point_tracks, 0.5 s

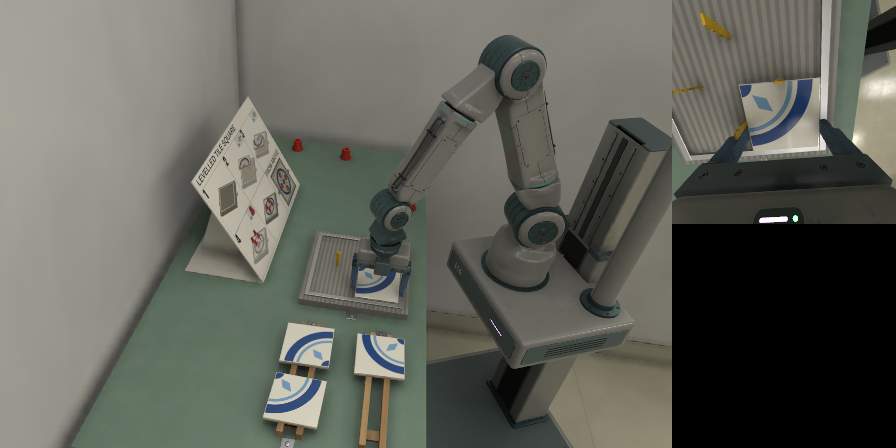R 97 145 1242, -7 78 62, 99 14 -6, 99. Base. Camera 915, 7 -78 -62
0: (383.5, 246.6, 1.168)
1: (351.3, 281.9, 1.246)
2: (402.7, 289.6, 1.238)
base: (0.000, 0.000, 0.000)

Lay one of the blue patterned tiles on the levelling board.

0: (384.2, 245.8, 1.167)
1: (349.2, 280.8, 1.245)
2: (405.2, 289.4, 1.237)
